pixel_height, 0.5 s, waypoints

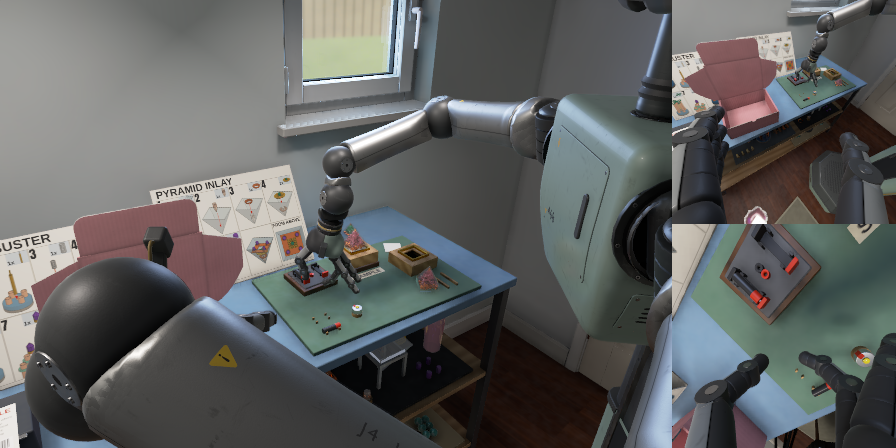R -35 656 1024, -20 98 9, 97 20 -12, 34, tips 0 -27 145, 23 103 129, 0 25 147, -23 103 129. L -145 332 429, -1 49 87, 100 0 1, 126, tips 0 76 145, 23 -74 147, 0 -74 147, -23 -74 147. Base. Camera 750, 1 44 90, 100 -2 0

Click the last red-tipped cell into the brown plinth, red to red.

R329303075483582492501t500500500i500500501m500501500r500500501 L196318418 B500500500
